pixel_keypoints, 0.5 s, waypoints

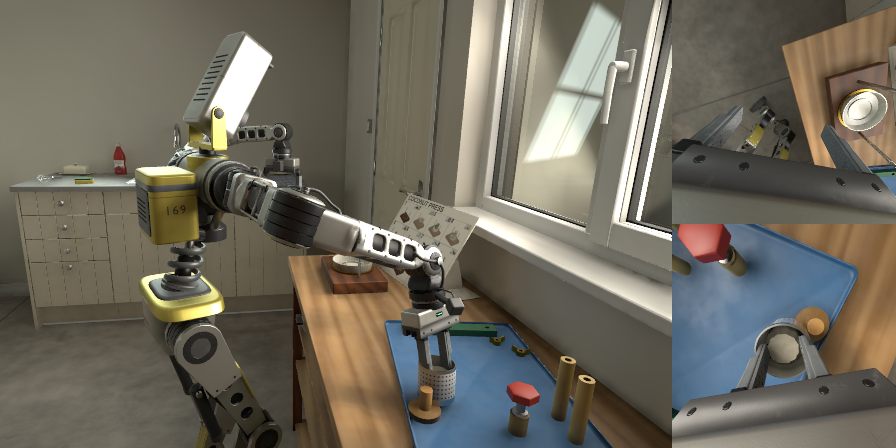R 197 277 840, 14 99 4, -81 14 -58, 42. L -190 -115 1531, -2 97 24, 94 10 -31, 110. Base. Camera 546, 3 -97 -24

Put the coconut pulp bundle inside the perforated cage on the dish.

R592611494612698480584709488 L446400499463453499430449499 B500500500
